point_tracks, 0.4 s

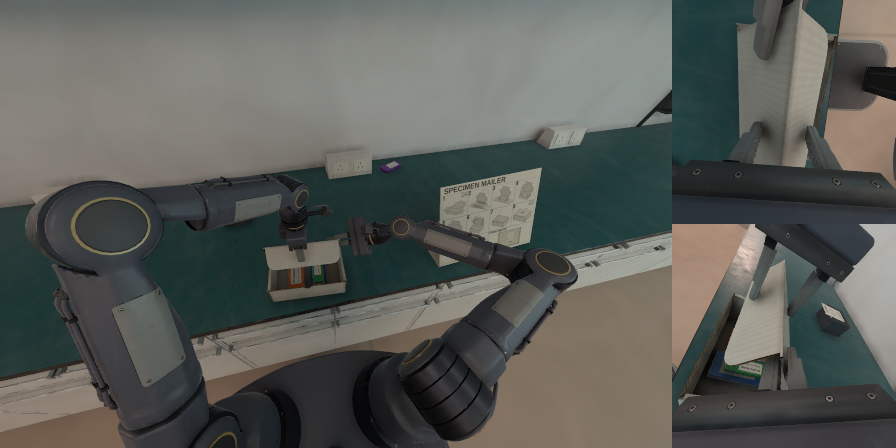R -15 57 708, -90 21 38, -17 -98 14, 7. L -106 77 677, 0 66 75, 15 74 -66, 54. Base. Camera 740, 0 -66 -75
0: (366.5, 233.9, 0.662)
1: (330.9, 245.4, 0.706)
2: (329.5, 236.9, 0.710)
10: (294.4, 221.9, 0.588)
11: (300.4, 258.8, 0.653)
12: (299.2, 238.8, 0.702)
base: (0.000, 0.000, 0.000)

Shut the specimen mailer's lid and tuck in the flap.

0: (367.6, 244.2, 0.660)
1: (331.4, 251.8, 0.707)
2: (330.0, 243.6, 0.705)
10: (295.3, 238.1, 0.580)
11: (301.1, 267.8, 0.664)
12: (299.5, 245.6, 0.701)
